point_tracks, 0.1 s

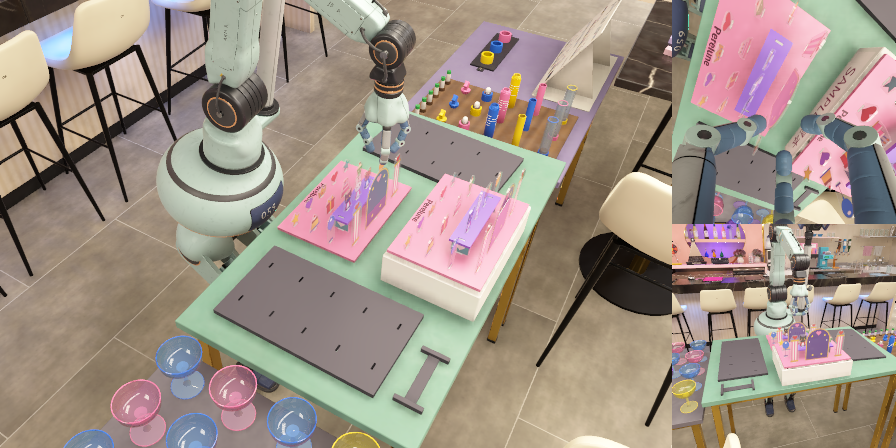R 103 -160 1331, -2 72 69, 86 37 -36, 40, tips 0 -28 147, 24 14 147, -24 14 146. Base. Camera 1019, 1 -72 -69
0: (386.1, 102.8, 1.248)
1: (369.8, 145.5, 1.342)
2: (394.0, 154.3, 1.321)
3: (0.000, -0.028, 0.147)
4: (0.024, 0.014, 0.147)
5: (-0.024, 0.014, 0.146)
base: (0.000, 0.000, 0.000)

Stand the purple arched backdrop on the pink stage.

0: (378.9, 90.6, 1.239)
1: (362.6, 134.3, 1.333)
2: (387.4, 143.3, 1.311)
3: (0.000, -0.029, 0.147)
4: (0.025, 0.014, 0.147)
5: (-0.025, 0.014, 0.146)
